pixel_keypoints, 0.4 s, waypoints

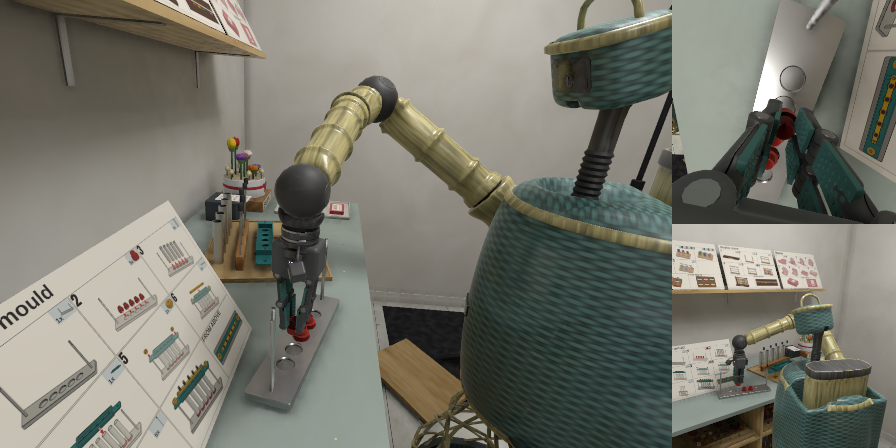R -72 164 649, -9 94 34, -97 -16 20, 17. Base. Camera 474, 8 -93 -35

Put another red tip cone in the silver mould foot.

R463552505467644505451639503 B500500500
